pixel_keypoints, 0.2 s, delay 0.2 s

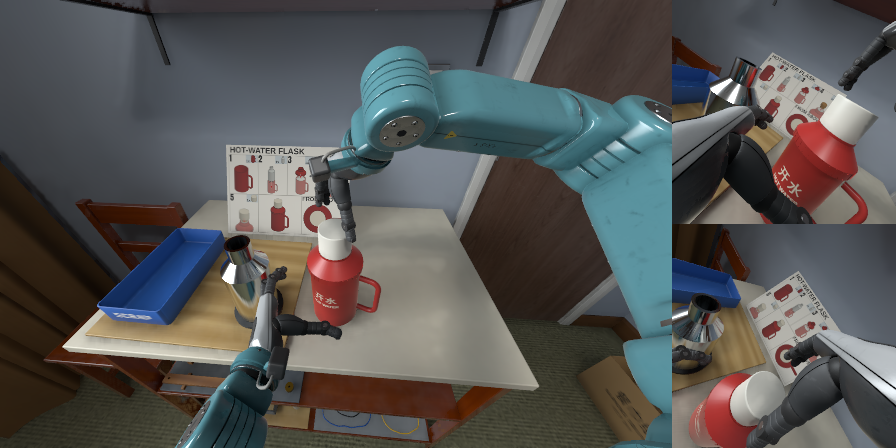R -2 -14 403, 0 79 61, -45 -55 71, 96, tips 15 -12 123, 21 106 124, 4 106 125. L -44 135 419, 70 -12 70, 66 46 -59, 96, tips 15 36 106, 21 -130 107, 4 -130 108. Base. Head -20 37. Camera 512, 0 -79 -61

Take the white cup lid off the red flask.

R498388499514515499485464499 L422657555500643542462584536t499500501i500500500 B500500500 E500500
